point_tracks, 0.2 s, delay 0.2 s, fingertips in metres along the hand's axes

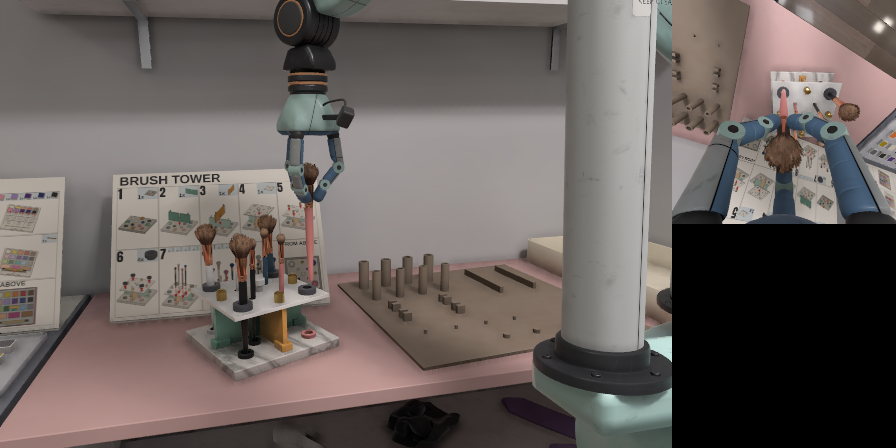R -42 -48 790, 0 98 19, -99 3 -14, 11, tips 0 -13 147, 11 6 146, -13 8 146. Base. Camera 369, -2 -98 -20
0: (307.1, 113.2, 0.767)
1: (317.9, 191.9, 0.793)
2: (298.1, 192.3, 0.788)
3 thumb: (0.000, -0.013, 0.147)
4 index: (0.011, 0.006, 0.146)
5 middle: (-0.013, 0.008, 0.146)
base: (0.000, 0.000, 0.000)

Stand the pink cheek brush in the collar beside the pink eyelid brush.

0: (303.8, 132.1, 0.776)
1: (311.2, 209.2, 0.803)
2: (298.5, 209.5, 0.800)
3 thumb: (0.000, -0.006, 0.143)
4 index: (0.002, 0.001, 0.141)
5 middle: (-0.004, 0.003, 0.142)
